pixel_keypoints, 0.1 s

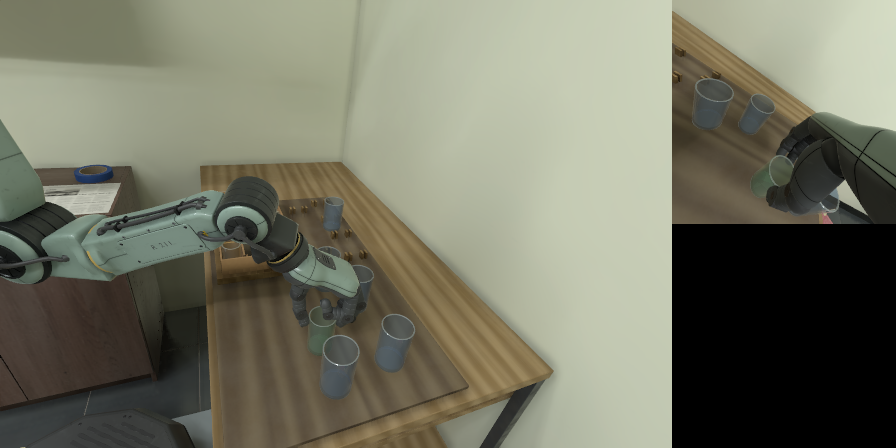R -22 165 588, -10 86 50, 97 -4 25, 45, tips 19 22 149, 31 86 150, 8 86 150, -13 48 80. Base. Camera 1331, 10 -86 -50

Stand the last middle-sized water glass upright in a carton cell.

R493556500473638504500633497t500507499i500497499m500497499r500500498 B500500500
